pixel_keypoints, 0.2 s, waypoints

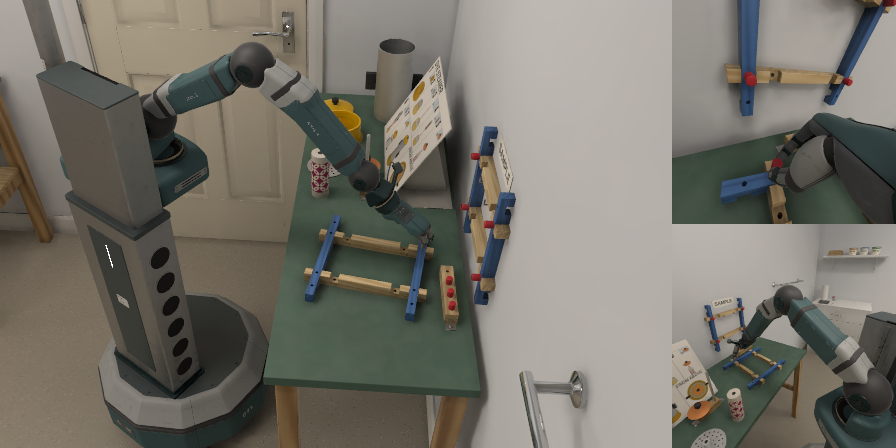R 220 34 1544, 34 48 81, 64 51 -57, 4, tips 15 33 124, 16 60 125, 6 44 67. Base. Camera 1095, 2 -76 -65

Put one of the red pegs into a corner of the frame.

R574489504583521503587525506t500505499i500496499m500500500 B500500500
